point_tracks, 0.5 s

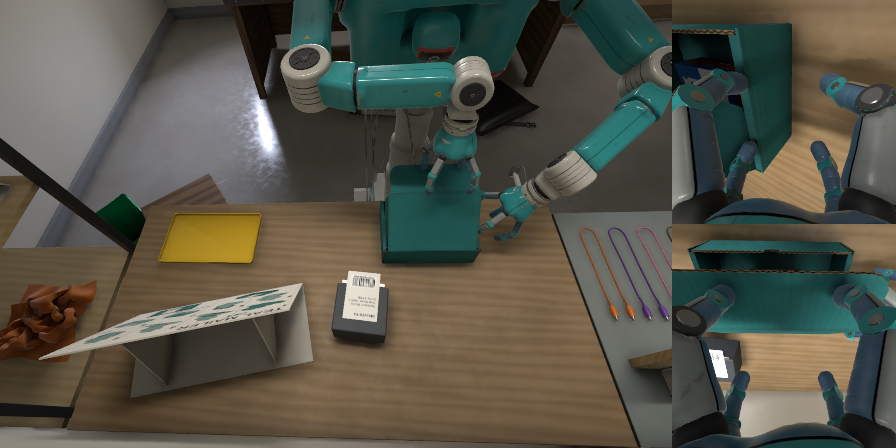R 243 -105 731, 6 63 77, 69 53 -49, 104, tips 0 -58 123, 58 0 123, 0 59 123, -59 0 123. L 380 -6 836, -43 45 78, 68 -42 61, 80, tips 0 46 123, 47 0 123, 0 -47 123, -47 0 123. Base. Camera 810, -7 -52 -85
0: (457.2, 129.3, 0.638)
1: (422.2, 163.0, 0.761)
2: (469.9, 189.0, 0.700)
3: (0.000, -0.058, 0.123)
4: (0.058, 0.000, 0.123)
5: (0.000, 0.059, 0.123)
6: (-0.059, 0.000, 0.123)
10: (527.4, 196.3, 0.742)
11: (493.1, 212.9, 0.866)
12: (477.3, 229.1, 0.806)
13: (0.000, 0.046, 0.123)
14: (0.047, 0.000, 0.123)
15: (0.000, -0.047, 0.123)
16: (-0.047, 0.000, 0.123)
base: (0.000, 0.000, 0.000)

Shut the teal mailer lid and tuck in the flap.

0: (451.7, 138.0, 0.677)
1: (419.3, 168.7, 0.800)
2: (464.3, 193.7, 0.739)
4: (0.059, 0.000, 0.123)
5: (0.000, 0.059, 0.124)
10: (527.7, 199.5, 0.754)
11: (491.1, 215.0, 0.877)
12: (476.9, 230.4, 0.814)
13: (0.000, 0.047, 0.123)
14: (0.039, 0.000, 0.123)
15: (0.000, -0.047, 0.124)
